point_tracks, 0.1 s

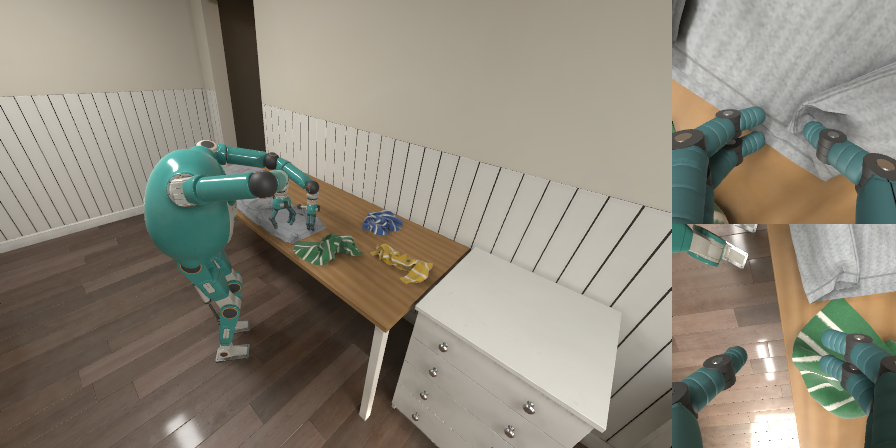R -253 -2 1343, -5 85 52, 76 -31 57, 59, tips 0 -39 146, 12 38 147, -12 37 147. L -133 12 1565, -5 86 52, 17 -50 85, 30, tips 0 24 146, 12 -23 147, -12 -23 147. Base. Camera 1666, 5 -85 -52
0: (280.8, 200.2, 1.281)
1: (274.9, 225.1, 1.320)
2: (289.3, 220.1, 1.366)
3: (0.000, -0.039, 0.146)
4: (0.012, 0.038, 0.147)
5: (-0.012, 0.037, 0.147)
10: (311.3, 206.1, 1.503)
11: (312.2, 222.9, 1.586)
12: (310.1, 227.4, 1.543)
13: (0.000, 0.024, 0.146)
14: (0.012, -0.023, 0.147)
15: (-0.012, -0.023, 0.147)
base: (0.000, 0.000, 0.000)

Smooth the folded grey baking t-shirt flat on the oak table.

0: (280.8, 200.1, 1.281)
1: (274.8, 225.1, 1.320)
2: (289.3, 220.1, 1.366)
5: (-0.012, 0.038, 0.147)
10: (311.4, 206.2, 1.502)
11: (312.4, 222.7, 1.588)
12: (310.0, 227.9, 1.539)
13: (0.000, 0.028, 0.146)
14: (0.012, -0.027, 0.147)
15: (-0.012, -0.027, 0.147)
